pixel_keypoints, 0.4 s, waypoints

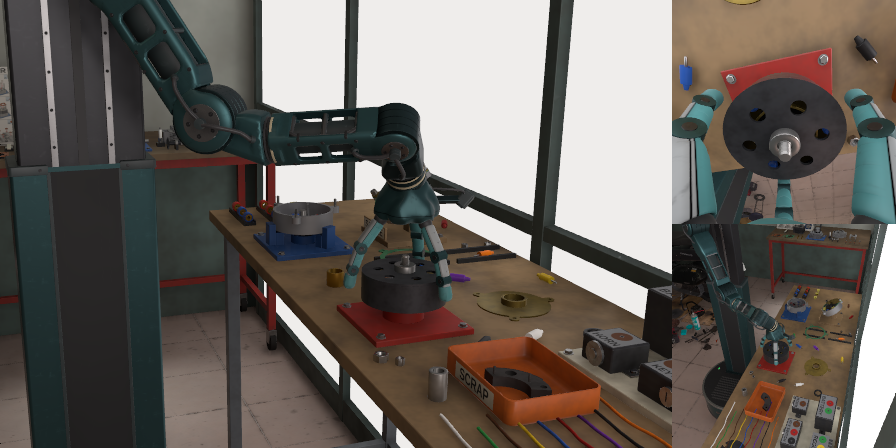R 104 81 1279, -1 97 26, -35 24 -91, 148, tips 0 -84 152, 73 42 153, -73 42 153. Base. Camera 480, 2 -97 -26

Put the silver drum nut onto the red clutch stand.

R571410489582507490552550488t500500501i500500500m501500500 B500500500
